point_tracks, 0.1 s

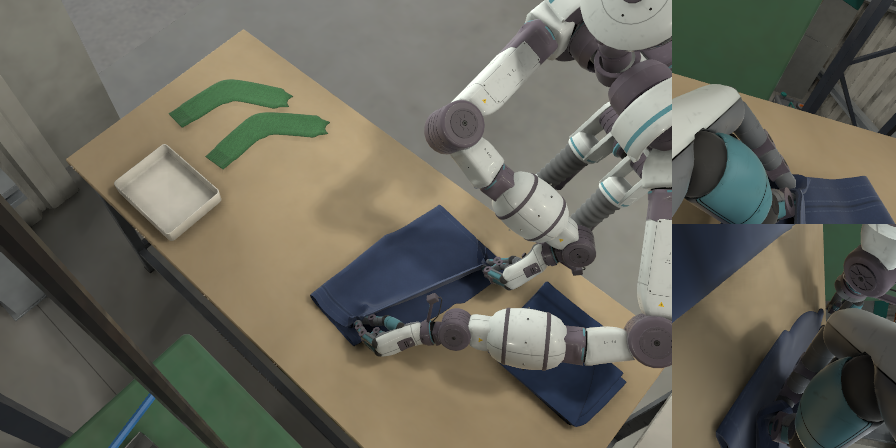R 421 116 1802, -55 -14 82, -68 65 -34, 0, tips 22 47 152, 25 68 154, 9 56 79. L 72 264 1728, -62 -25 74, 68 -64 35, 0, tips 20 -48 152, 25 -67 154, 9 -55 79. Base. Camera 1677, -2 -48 -88
0: (522.1, 274.1, 1.703)
1: (489.9, 262.7, 1.805)
2: (485.6, 267.6, 1.798)
3: (0.022, 0.047, 0.152)
4: (0.025, 0.068, 0.154)
5: (0.009, 0.056, 0.079)
10: (393.7, 340.2, 1.639)
11: (364.9, 320.0, 1.732)
12: (359.9, 325.3, 1.724)
13: (0.020, -0.048, 0.152)
14: (0.025, -0.067, 0.154)
15: (0.009, -0.055, 0.079)
base: (0.000, 0.000, 0.000)

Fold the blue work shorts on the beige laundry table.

0: (522.5, 274.4, 1.704)
1: (490.3, 263.0, 1.806)
2: (486.0, 267.9, 1.799)
3: (0.023, 0.056, 0.147)
4: (0.026, 0.060, 0.149)
5: (0.009, 0.055, 0.083)
10: (394.1, 341.2, 1.640)
11: (365.2, 320.7, 1.732)
12: (360.2, 326.0, 1.725)
13: (0.023, -0.057, 0.147)
14: (0.026, -0.059, 0.149)
15: (0.009, -0.054, 0.084)
